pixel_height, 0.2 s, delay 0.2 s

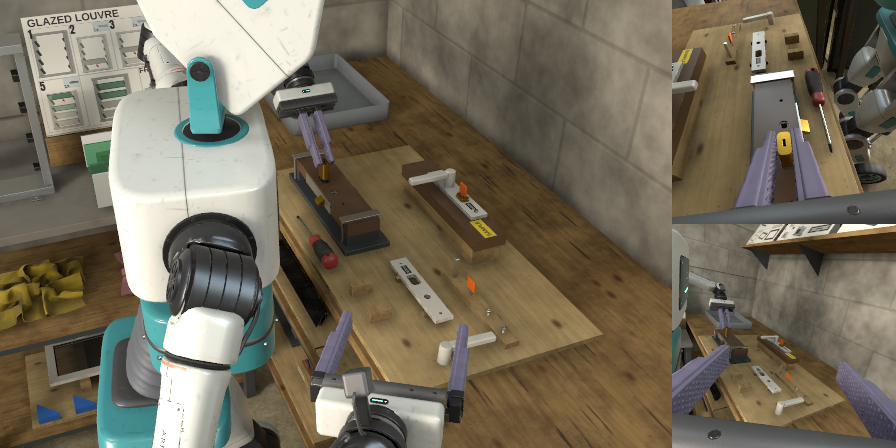R 83 621 700, 24 7 97, 97 -5 -23, 128. L -22 806 1452, 29 63 -72, -93 0 -38, 17. Base. Camera 933, 0 56 83, 100 0 0

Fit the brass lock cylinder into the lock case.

R402330311500500500500 L323161119499500499484 B500500500
